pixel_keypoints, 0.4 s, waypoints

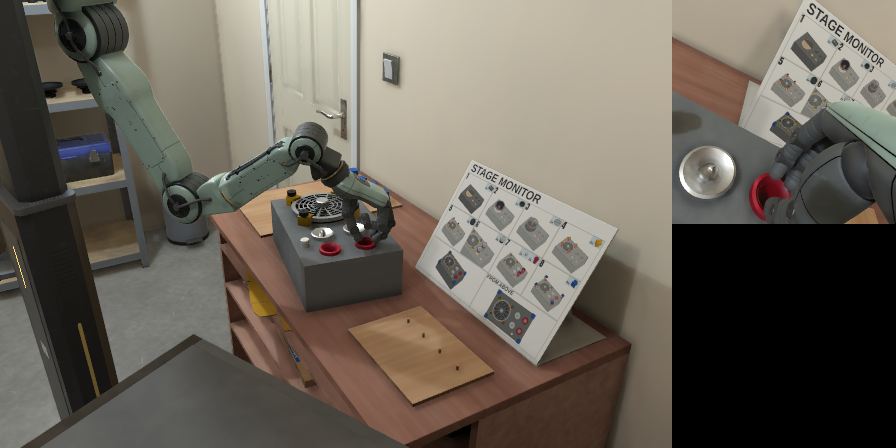R 69 24 1295, 2 89 45, 99 -7 10, 18, tips 20 38 148, 31 75 149, 8 75 149, -13 48 80. Base. Camera 747, -2 -90 -45

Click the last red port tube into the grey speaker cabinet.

R529453507519526506538524507t500499501i500501501m500501500r500500500
